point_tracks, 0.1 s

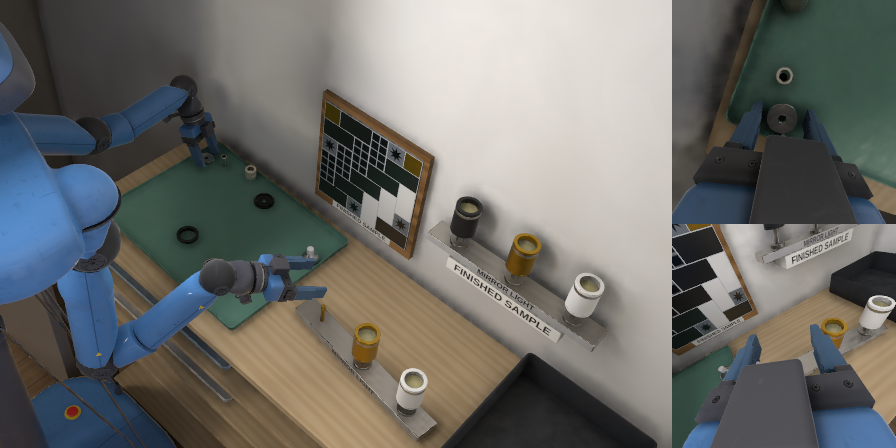R -48 118 1723, 87 4 49, 32 71 -63, 72. L -373 -197 2273, 19 77 61, -47 62 -63, 60. Base. Camera 1573, 8 -68 -73
0: (263.0, 276.6, 1.664)
1: (306.9, 261.3, 1.751)
2: (319.6, 293.0, 1.694)
10: (193.8, 119.9, 2.200)
11: (198.1, 162.9, 2.248)
12: (214.0, 147.4, 2.298)
base: (0.000, 0.000, 0.000)

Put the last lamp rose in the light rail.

0: (263.0, 276.6, 1.664)
1: (306.9, 261.4, 1.751)
2: (319.6, 293.1, 1.694)
10: (193.9, 120.0, 2.200)
11: (201.3, 160.0, 2.258)
12: (211.2, 150.3, 2.289)
